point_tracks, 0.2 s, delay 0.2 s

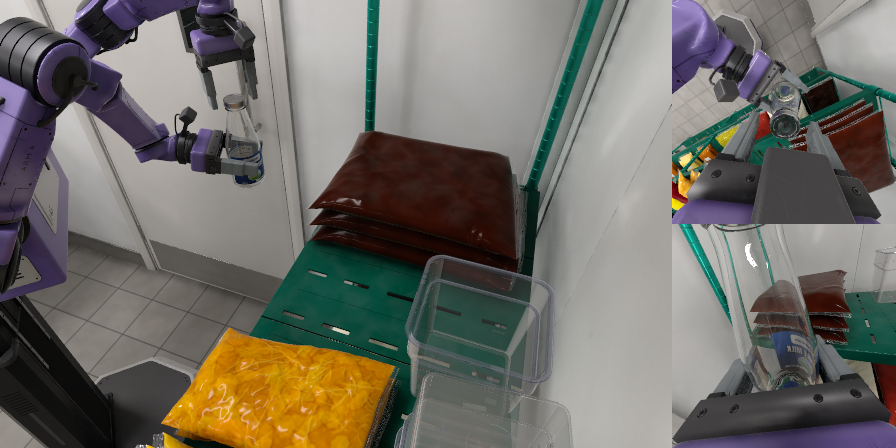R -172 -141 944, 98 12 15, 3 67 -74, 75. L -196 -243 847, 2 74 68, 88 -34 34, 68. Camera 1649, -2 -74 -68
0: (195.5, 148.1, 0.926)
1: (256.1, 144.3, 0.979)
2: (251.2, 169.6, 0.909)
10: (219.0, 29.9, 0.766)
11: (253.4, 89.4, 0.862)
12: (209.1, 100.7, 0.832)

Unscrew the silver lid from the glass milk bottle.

0: (194.9, 147.7, 0.925)
1: (255.4, 145.1, 0.974)
2: (250.9, 167.8, 0.912)
10: (219.3, 30.9, 0.768)
11: (243.9, 92.7, 0.857)
12: (219.8, 98.9, 0.841)
